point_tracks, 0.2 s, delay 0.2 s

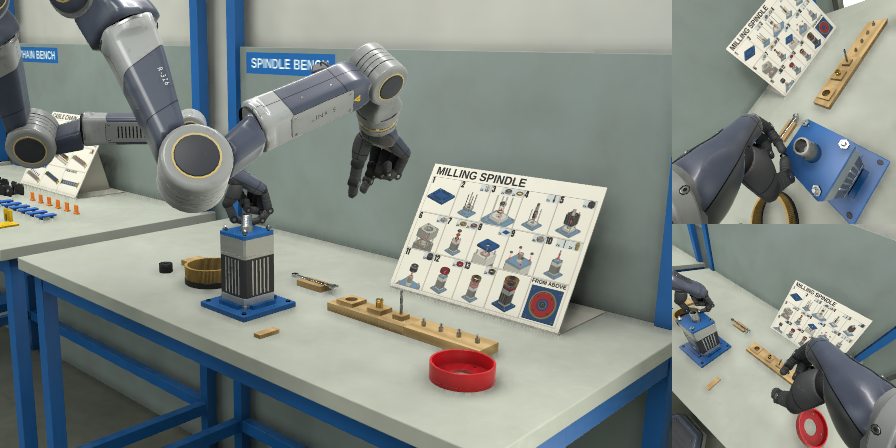R 39 -60 1302, -30 88 38, 49 -19 85, 12, tips 15 28 125, 15 66 125, 6 44 74, -10 40 66, -21 39 60. L -180 6 1650, -1 97 23, -94 7 -35, 0, tips 18 -35 106, 19 -56 108, 7 -43 67, -10 -41 60, -21 -40 54. Base. Camera 1382, 1 -98 -22
0: (382.5, 118.6, 1.257)
1: (354.1, 187.8, 1.289)
2: (363.0, 184.9, 1.316)
3: (0.015, 0.028, 0.125)
4: (0.015, 0.066, 0.125)
5: (0.006, 0.044, 0.074)
6: (-0.010, 0.040, 0.066)
7: (-0.021, 0.039, 0.060)
10: (247.5, 168.5, 1.623)
11: (243.8, 226.0, 1.646)
12: (253.2, 225.3, 1.653)
13: (0.018, -0.035, 0.106)
14: (0.019, -0.056, 0.108)
15: (0.007, -0.043, 0.067)
16: (-0.010, -0.041, 0.060)
17: (-0.021, -0.040, 0.054)
base: (0.000, 0.000, 0.000)

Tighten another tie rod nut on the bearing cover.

0: (382.7, 118.6, 1.257)
1: (354.4, 187.9, 1.289)
2: (363.2, 184.9, 1.316)
5: (0.006, 0.044, 0.075)
7: (-0.021, 0.039, 0.059)
10: (247.9, 170.3, 1.624)
11: (244.3, 226.8, 1.655)
12: (252.8, 227.9, 1.648)
13: (0.019, -0.046, 0.100)
14: (0.021, -0.045, 0.101)
15: (0.007, -0.045, 0.064)
16: (-0.010, -0.042, 0.057)
17: (-0.021, -0.041, 0.053)
